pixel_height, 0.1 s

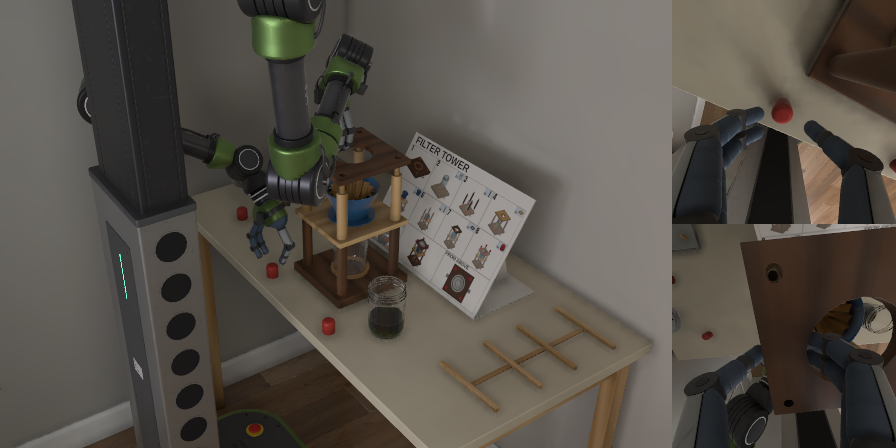R -8 836 1750, 0 100 -1, 55 -1 -83, 40, tips 0 -28 144, 12 29 146, -12 29 147. L -156 1108 1690, 0 100 -1, 82 -1 -57, 44, tips 0 31 146, 12 -30 147, -12 -30 146. Base. Camera 1170, 0 52 86, 100 0 0

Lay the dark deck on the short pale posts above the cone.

R332140334496500497486t500528490i500474491m500474491 L271253063500500500501t500500500i500500500m500500500 B500500500
